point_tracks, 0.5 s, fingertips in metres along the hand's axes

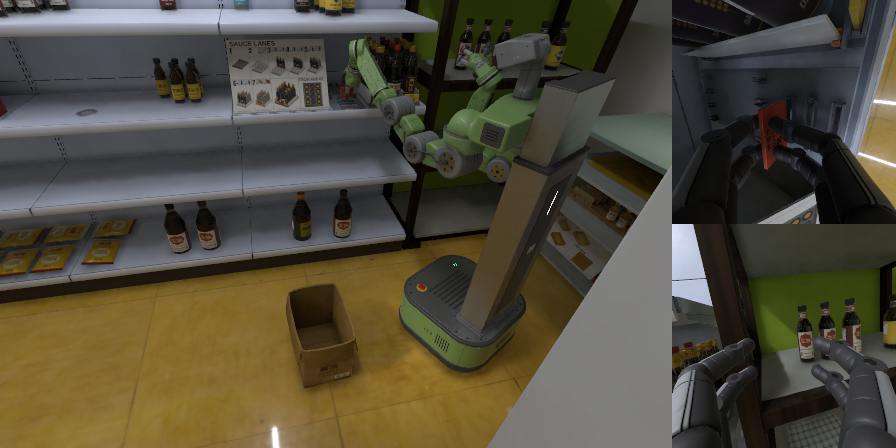R 587 -736 1555, 1 -73 69, 99 10 10, 64, tips 18 -40 146, 18 40 147, -18 41 146, -18 -40 147. L 56 -606 1670, -15 31 94, 15 94 -29, 0, tips 18 -9 138, 18 -23 148, -18 -22 147, -18 -4 139. Base. Camera 1489, 3 -80 -60
0: (479.2, 63.5, 1.473)
1: (462.4, 50.1, 1.551)
2: (481.0, 53.1, 1.559)
3 thumb: (0.018, -0.040, 0.146)
4 index: (0.018, 0.040, 0.147)
5 middle: (-0.018, 0.041, 0.146)
6 ring: (-0.018, -0.040, 0.147)
10: (352.0, 73.3, 1.557)
11: (347.4, 93.3, 1.667)
12: (346.7, 89.7, 1.673)
13 thumb: (0.018, -0.009, 0.138)
14 index: (0.018, -0.023, 0.148)
15 middle: (-0.018, -0.022, 0.147)
16 ring: (-0.018, -0.004, 0.139)
base: (0.000, 0.000, 0.000)

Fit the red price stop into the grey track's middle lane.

0: (479.3, 63.5, 1.472)
1: (462.4, 50.1, 1.550)
2: (481.1, 53.0, 1.559)
5 middle: (-0.018, 0.040, 0.146)
10: (366.2, 76.0, 1.503)
11: (361.1, 97.5, 1.611)
12: (360.5, 93.8, 1.618)
13 thumb: (0.018, -0.012, 0.136)
14 index: (0.018, -0.017, 0.147)
15 middle: (-0.018, -0.017, 0.146)
16 ring: (-0.018, -0.006, 0.138)
